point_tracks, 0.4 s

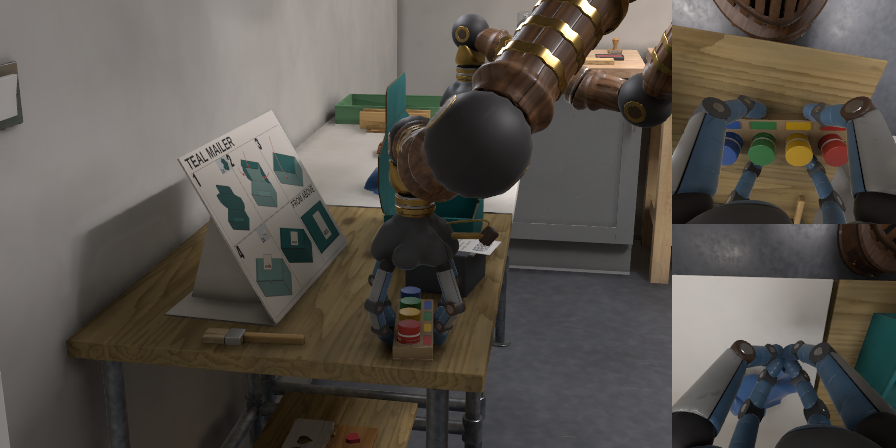R 297 -146 2183, 2 96 29, -83 17 -53, 6, tips 0 -14 178, 12 -1 178, 1 12 178, -11 -2 178. L 120 154 1475, 2 96 29, 65 21 -73, 79, tips 0 49 178, 49 2 178, -2 -49 178, -50 -3 178. Base. Camera 600, -2 -96 -29
0: (467.8, 105.7, 2.148)
1: (470.9, 157.6, 2.189)
2: (462.2, 159.2, 2.176)
3: (0.000, -0.014, 0.178)
4: (0.012, -0.001, 0.178)
5: (0.001, 0.012, 0.178)
6: (-0.011, -0.002, 0.178)
10: (413.9, 249.3, 1.440)
11: (437.0, 333.4, 1.439)
12: (391.2, 314.8, 1.511)
13: (0.000, 0.049, 0.178)
14: (0.049, 0.002, 0.178)
15: (-0.002, -0.049, 0.178)
16: (-0.050, -0.003, 0.178)
base: (0.000, 0.000, 0.000)

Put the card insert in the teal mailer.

0: (467.9, 105.7, 2.148)
1: (469.9, 157.8, 2.188)
2: (463.2, 159.0, 2.177)
3: (0.000, -0.012, 0.177)
4: (0.009, -0.001, 0.177)
5: (0.002, 0.009, 0.176)
6: (-0.009, -0.002, 0.177)
10: (414.2, 232.6, 1.437)
11: (433.0, 315.2, 1.442)
12: (395.3, 300.5, 1.502)
13: (0.000, 0.037, 0.174)
14: (0.033, -0.004, 0.173)
15: (0.002, -0.032, 0.172)
16: (-0.032, 0.005, 0.172)
